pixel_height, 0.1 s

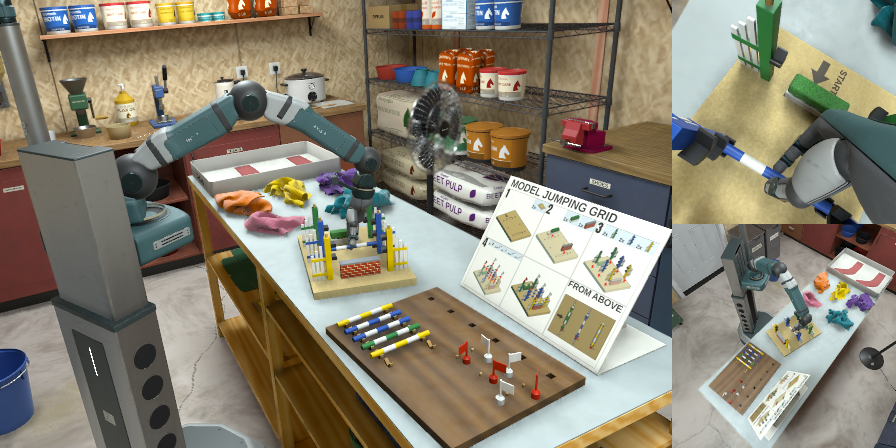R -1 626 1405, -15 76 -64, -11 63 77, 2, tips 15 34 125, 16 58 126, 6 44 67. Base. Camera 684, -3 37 93, 100 7 0

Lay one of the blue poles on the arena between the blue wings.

R351243058500500500504t500496500i500504500m500500501 B500500500
